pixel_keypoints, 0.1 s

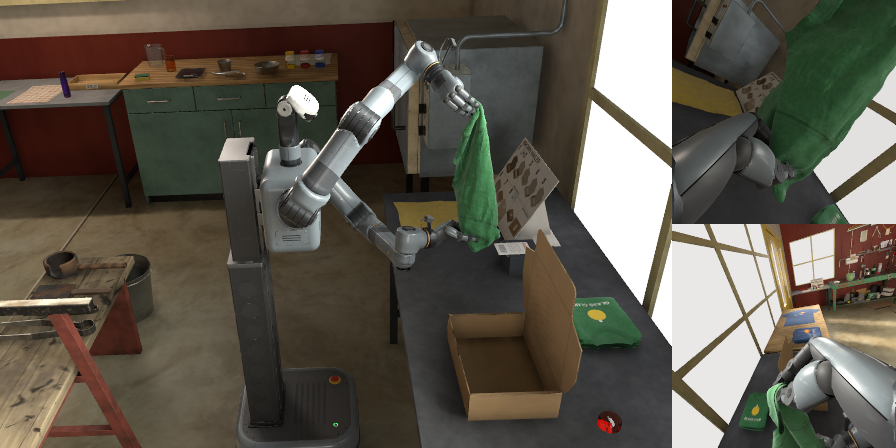R 396 -341 1789, 77 60 22, -14 50 -86, 0, tips 15 37 124, 24 49 124, 6 50 125, -13 48 121. L 430 41 1946, 95 30 -12, -26 48 -84, 0, tips 17 -36 124, 24 -51 125, 6 -49 125, -13 -48 121. Base. Camera 1210, -4 -87 -48

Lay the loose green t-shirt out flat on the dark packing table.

R605282500635320502636325498t506537481i498479490m500488494r500501500 L599501500t505464482i498523489m500511493r500500500
